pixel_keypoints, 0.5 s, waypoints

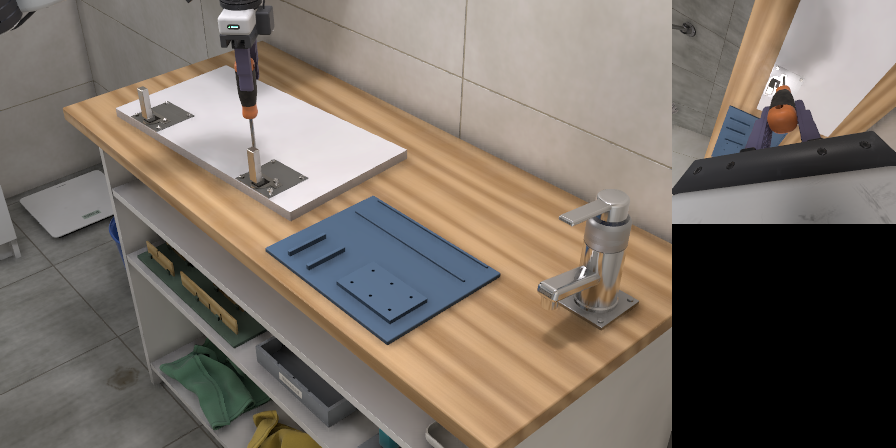R -137 -232 1354, 4 82 57, 14 -57 81, 31. Camera 778, -4 -82 -57

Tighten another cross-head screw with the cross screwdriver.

R402173499397286512424280487
